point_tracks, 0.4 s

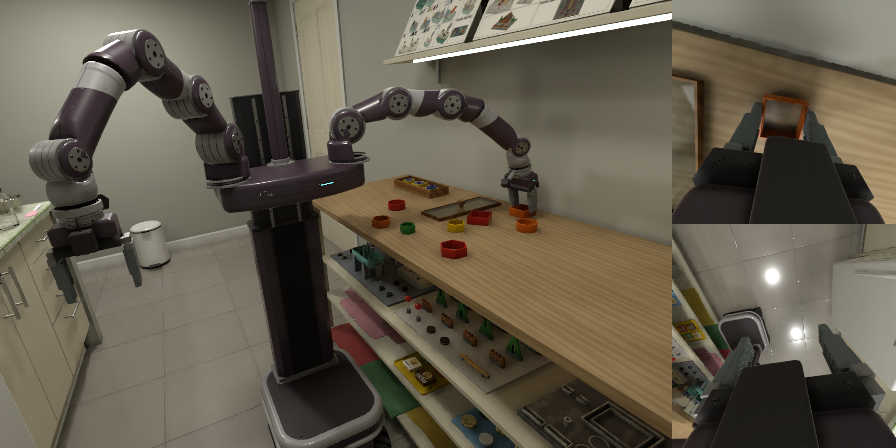R -408 110 675, 10 94 34, -91 22 -34, 94. L 648 -61 1317, 30 86 42, 44 26 -86, 60. Base. Camera 478, -10 -94 -33
0: (82.2, 221.4, 0.634)
1: (139.1, 276.5, 0.694)
2: (66.6, 294.2, 0.655)
10: (519.4, 173.6, 1.267)
11: (533.2, 207.9, 1.283)
12: (513.2, 202.8, 1.351)
base: (0.000, 0.000, 0.000)

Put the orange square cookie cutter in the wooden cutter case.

0: (82.2, 221.4, 0.634)
1: (139.1, 276.5, 0.694)
2: (66.7, 294.2, 0.655)
10: (519.3, 172.5, 1.266)
11: (532.3, 206.7, 1.284)
12: (513.8, 201.9, 1.348)
